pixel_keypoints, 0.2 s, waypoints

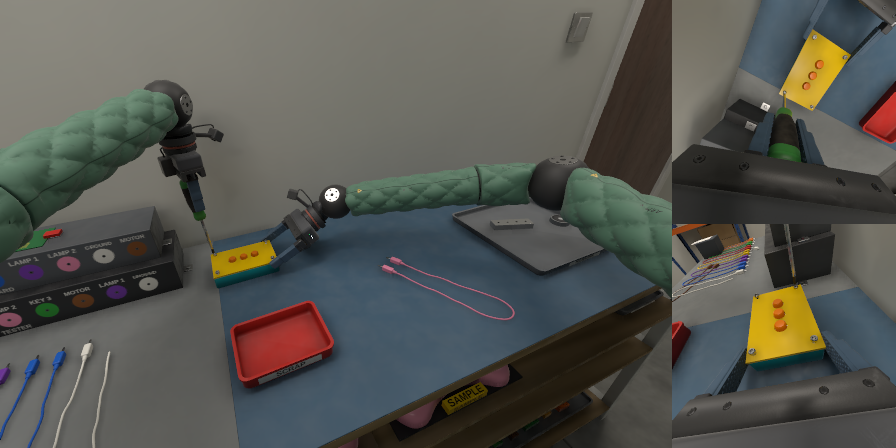R -166 69 790, -79 61 -5, -39 -45 80, 100. L -314 -48 698, 4 86 51, 61 38 -69, 29. Base. Camera 487, -4 -86 -51

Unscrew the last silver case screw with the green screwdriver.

R472496500439556507430523495 L345389504359471509361462497 B500500500
